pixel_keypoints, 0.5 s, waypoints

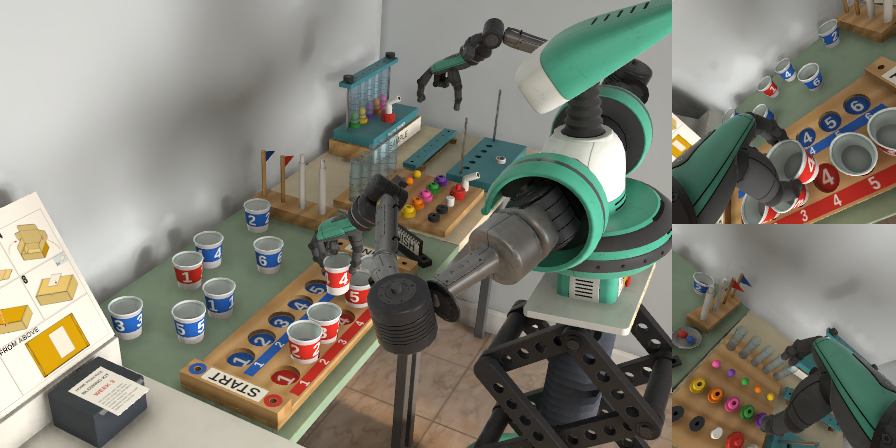R 263 -313 1992, -7 86 51, -87 -30 39, 82, tips 15 -1 124, 24 95 125, 6 95 126, -10 41 66, -22 39 60. L 4 80 1586, -3 87 49, 88 26 -41, 47, tips 15 -14 124, 24 -76 126, 6 -77 125, -10 -43 55, -22 -42 51. Base. Camera 998, 2 -87 -49

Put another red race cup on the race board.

R608248500621324499582308501t500500500i500500501m500500500r500500500l500500500 L507507516517587518495576514t501489499i500505499m500505499r500500500l500500500 B500500500
